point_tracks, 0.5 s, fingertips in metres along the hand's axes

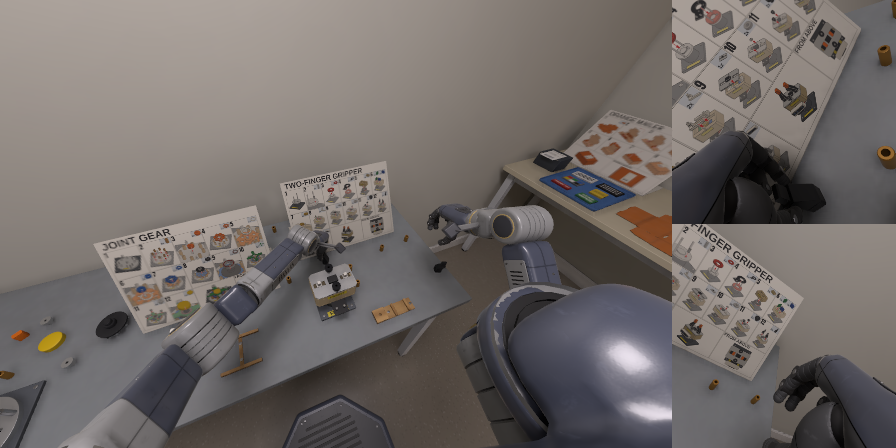R 287 27 632, -4 56 82, -17 -82 55, 35, tips 15 22 124, 24 72 126, 6 72 125, -10 40 66, -21 39 60. L -50 112 831, 0 70 72, -25 69 -68, 10, tips 15 -29 125, 15 -66 126, 6 -43 74, -10 -40 66, -21 -39 60. Base. Head -20 46. Camera 726, 0 -70 -72
0: (457.4, 205.9, 0.533)
1: (440.9, 241.1, 0.617)
2: (432.6, 224.5, 0.647)
3 thumb: (0.015, 0.022, 0.124)
4 index: (0.024, 0.072, 0.126)
5 middle: (0.006, 0.072, 0.125)
6 ring: (-0.010, 0.040, 0.066)
7 little: (-0.021, 0.039, 0.060)
10: (320.0, 231.4, 0.745)
11: (320.3, 256.3, 0.821)
12: (322.7, 250.0, 0.841)
13 thumb: (0.015, -0.029, 0.125)
14 index: (0.015, -0.066, 0.126)
15 middle: (0.006, -0.043, 0.074)
16 ring: (-0.010, -0.040, 0.066)
17 little: (-0.021, -0.039, 0.060)
base: (0.000, 0.000, 0.000)
head: (-0.350, 0.800)

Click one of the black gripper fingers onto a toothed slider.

0: (457.3, 205.9, 0.533)
1: (440.9, 241.1, 0.617)
2: (432.6, 224.5, 0.648)
3 thumb: (0.015, 0.022, 0.125)
7 little: (-0.021, 0.040, 0.059)
10: (320.0, 231.3, 0.745)
11: (320.7, 255.2, 0.824)
12: (322.3, 251.0, 0.838)
13 thumb: (0.016, -0.041, 0.121)
14 index: (0.017, -0.053, 0.122)
15 middle: (0.006, -0.043, 0.072)
16 ring: (-0.010, -0.040, 0.064)
17 little: (-0.021, -0.039, 0.058)
